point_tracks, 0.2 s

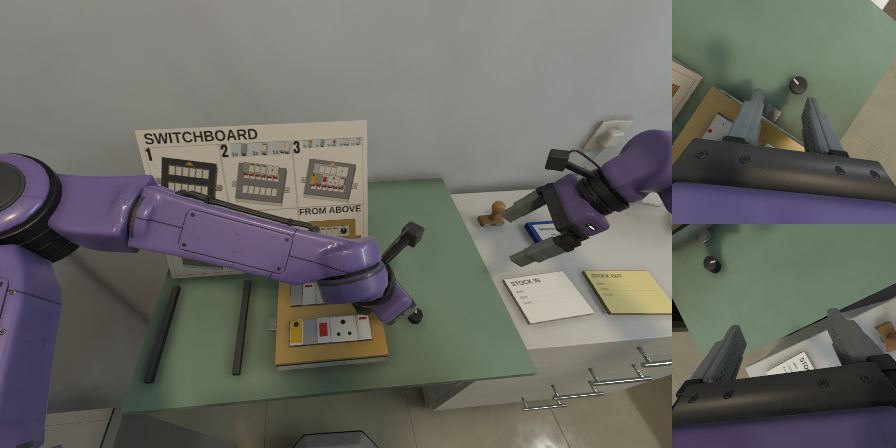R 328 21 534, -49 49 72, 20 -74 64, 94. L 107 128 510, 44 37 82, 50 66 -57, 45. Base. Camera 552, 0 -66 -75
0: (588.0, 198.3, 0.447)
1: (521.1, 260.3, 0.498)
2: (509.4, 212.1, 0.571)
10: (373.4, 282.7, 0.412)
11: (408.5, 312.0, 0.492)
12: (385.5, 282.3, 0.529)
base: (0.000, 0.000, 0.000)

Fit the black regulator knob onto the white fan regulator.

0: (587.9, 198.4, 0.448)
1: (521.1, 260.3, 0.498)
2: (509.3, 212.2, 0.571)
10: (407.3, 290.4, 0.411)
11: (436.6, 309.9, 0.498)
12: (407.4, 283.9, 0.531)
